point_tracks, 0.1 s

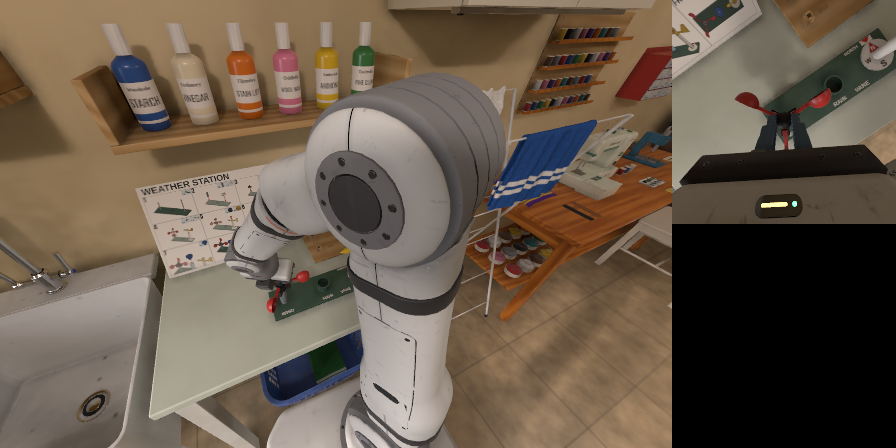R -155 148 654, 4 44 90, 99 7 -8, 20. Base. Camera 660, 0 -76 -65
0: (264.3, 265.3, 0.546)
1: (270.5, 277.0, 0.655)
2: (285.1, 278.4, 0.652)
base: (0.000, 0.000, 0.000)

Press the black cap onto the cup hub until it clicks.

0: (264.7, 266.7, 0.549)
1: (274.4, 278.5, 0.658)
2: (281.6, 279.2, 0.656)
